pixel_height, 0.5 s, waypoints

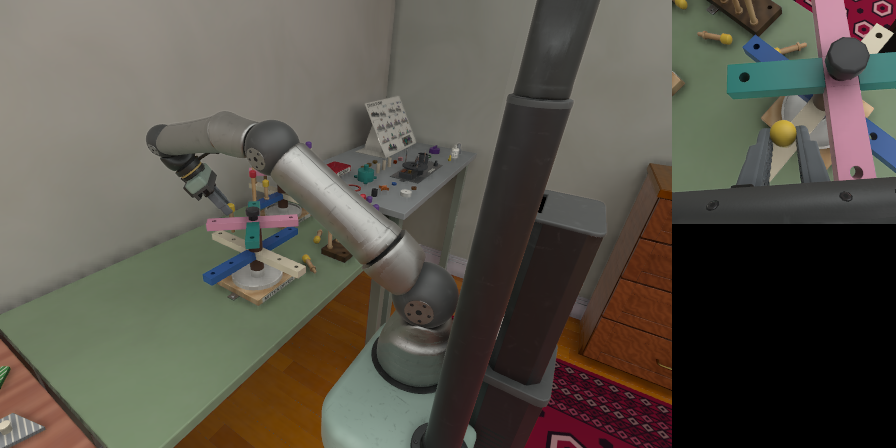R -278 414 875, 56 82 11, 20 0 -98, 21. Base. Camera 618, 2 46 89, 100 -4 0

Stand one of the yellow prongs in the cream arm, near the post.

R227212188500500501479 B500499500
